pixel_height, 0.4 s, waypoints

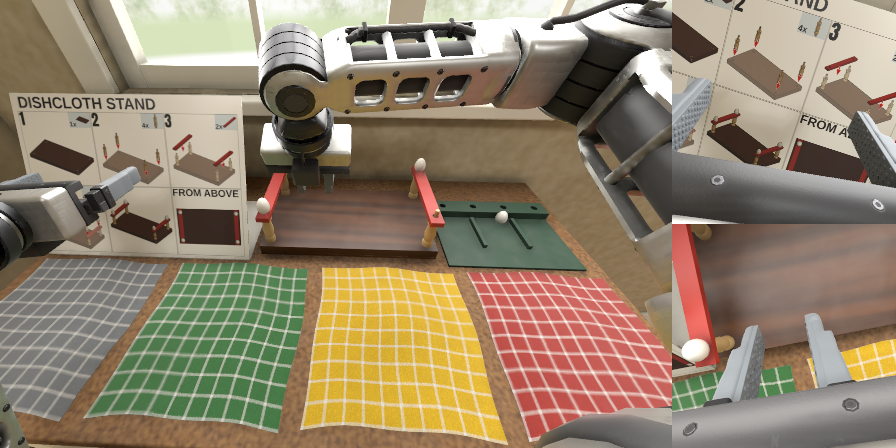R -35 245 368, 2 89 46, 100 0 -4, 34. L -337 190 298, -13 21 97, 99 0 13, 110. Base. Head -18 42. Camera 406, 0 67 74, 100 0 0

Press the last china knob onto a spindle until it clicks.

R391174164486500501500 L081178217500500500500 B500500500
